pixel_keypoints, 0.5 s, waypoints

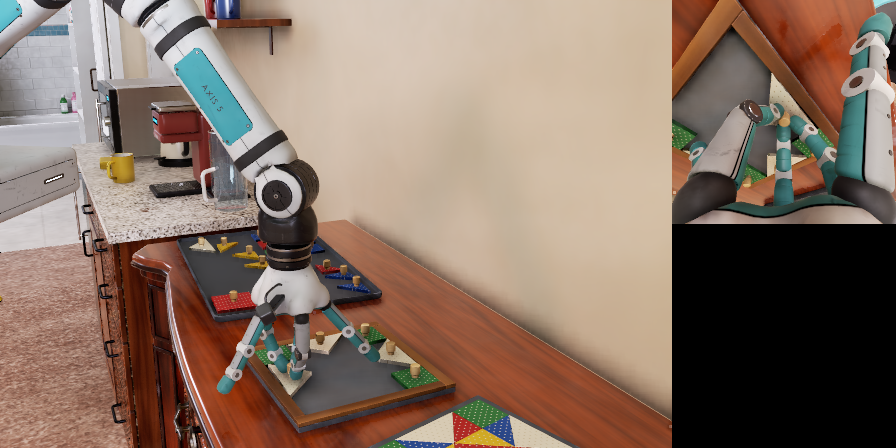R -61 196 1003, 1 96 28, -37 -26 89, 11, tips 0 -13 147, 103 -33 137, 7 11 147, -8 10 147, -108 -35 134. Camera 499, -1 -96 -28

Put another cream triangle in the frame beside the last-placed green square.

R452590500457714505452705495t500503499i503499497m498498499r502497499l499499500
